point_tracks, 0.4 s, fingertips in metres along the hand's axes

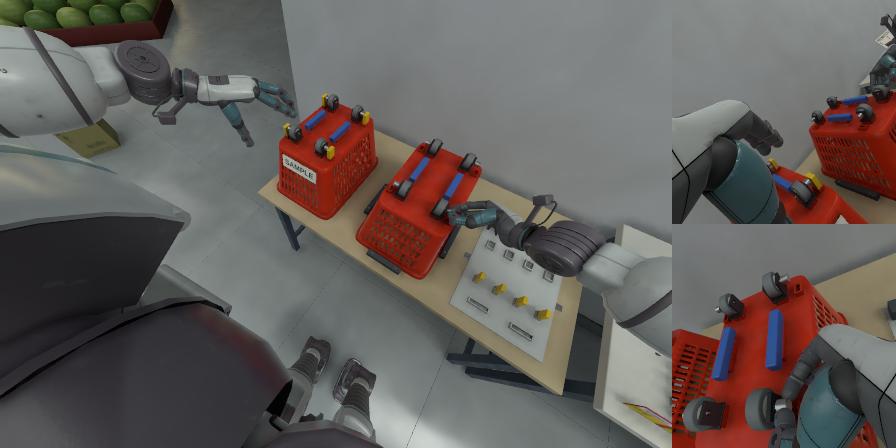R 322 -30 638, -80 -5 60, 57 -40 72, 3, tips 25 40 133, 27 72 136, 8 55 83. L -178 -260 596, 40 32 86, -85 49 21, 119, tips 21 14 152, 30 -130 154, 6 -130 154. Base. Camera 810, 0 -49 -87
0: (500.3, 213.5, 0.566)
1: (447.2, 214.0, 0.630)
2: (448.8, 211.1, 0.647)
3 thumb: (0.025, 0.040, 0.133)
4 index: (0.027, 0.072, 0.136)
5 middle: (0.008, 0.055, 0.083)
10: (232.1, 87.3, 0.493)
11: (248.0, 140.0, 0.611)
12: (289.0, 109.7, 0.581)
13 thumb: (0.021, 0.014, 0.152)
14 index: (0.030, -0.130, 0.154)
15 middle: (0.006, -0.130, 0.154)
base: (0.000, 0.000, 0.000)

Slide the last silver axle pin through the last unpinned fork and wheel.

0: (500.3, 213.6, 0.566)
1: (447.1, 214.2, 0.630)
2: (448.9, 211.1, 0.647)
3 thumb: (0.025, 0.039, 0.133)
4 index: (0.027, 0.073, 0.136)
5 middle: (0.008, 0.055, 0.084)
